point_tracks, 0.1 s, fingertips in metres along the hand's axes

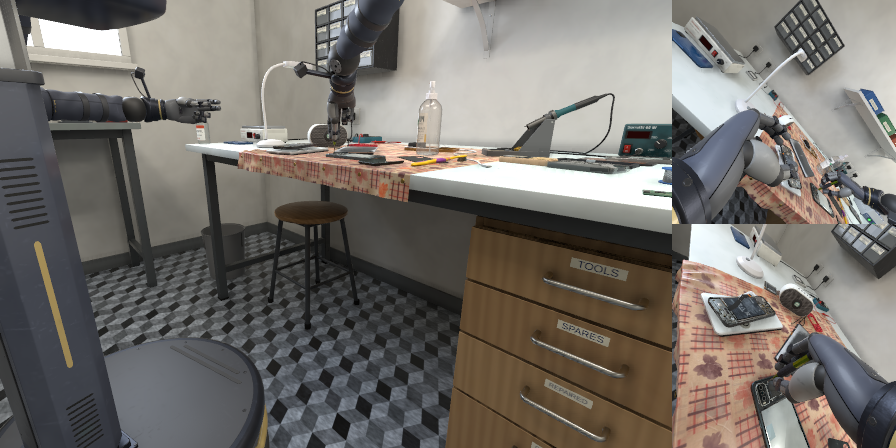R -4 -247 950, -1 90 43, -5 -43 90, 8, tips 16 35 124, 24 59 125, 6 57 124, -10 42 56, -22 41 51. L -383 -367 1048, 97 7 -23, -24 28 -93, 35, tips 15 -22 124, 24 -72 125, 6 -72 125, -10 -40 66, -22 -39 59. Base. Camera 856, 0 -96 -29
0: (334.2, 88.8, 0.898)
1: (333.9, 135.8, 0.938)
2: (333.5, 133.9, 0.963)
3 thumb: (0.016, 0.035, 0.124)
4 index: (0.024, 0.059, 0.125)
5 middle: (0.006, 0.057, 0.124)
6 ring: (-0.010, 0.042, 0.056)
7 little: (-0.022, 0.041, 0.051)
10: (177.3, 104.4, 1.076)
11: (205.5, 103.5, 1.023)
12: (215.9, 104.2, 1.073)
13 thumb: (0.015, -0.022, 0.124)
14 index: (0.024, -0.072, 0.125)
15 middle: (0.006, -0.072, 0.125)
16 ring: (-0.010, -0.040, 0.066)
17 little: (-0.022, -0.039, 0.059)
base: (0.000, 0.000, 0.000)

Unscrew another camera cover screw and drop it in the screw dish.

0: (334.7, 91.7, 0.900)
1: (334.4, 138.9, 0.934)
2: (333.8, 136.3, 0.968)
3 thumb: (0.016, 0.029, 0.124)
4 index: (0.024, 0.065, 0.125)
5 middle: (0.006, 0.065, 0.124)
6 ring: (-0.010, 0.041, 0.058)
7 little: (-0.022, 0.040, 0.053)
10: (177.6, 104.5, 1.077)
11: (205.9, 103.7, 1.023)
12: (216.2, 104.4, 1.074)
13 thumb: (0.016, -0.022, 0.124)
14 index: (0.024, -0.071, 0.125)
17 little: (-0.021, -0.039, 0.059)
